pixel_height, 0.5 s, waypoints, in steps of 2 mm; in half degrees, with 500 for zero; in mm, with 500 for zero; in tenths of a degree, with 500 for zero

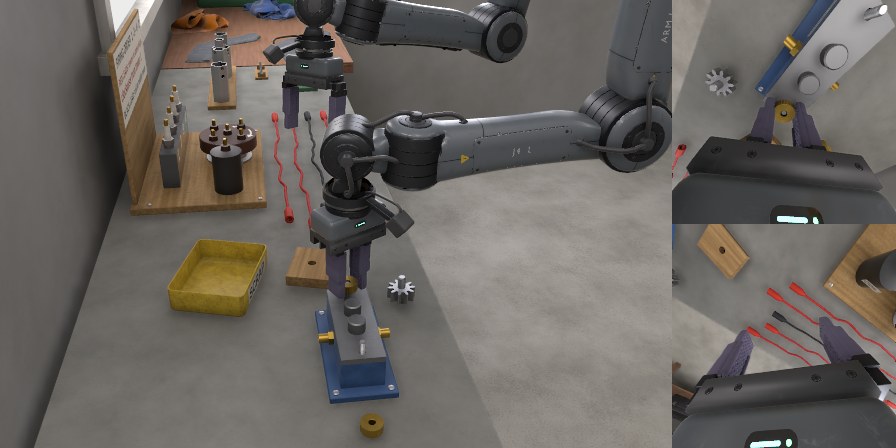R -39 435 1103, -3 99 -15, -78 7 62, 94. L 19 538 765, 0 100 0, -81 0 -59, 27. Base. Camera 1465, 0 50 87, 100 0 0

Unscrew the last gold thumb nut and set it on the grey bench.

R312125515 L347280464500373500490 B500500500
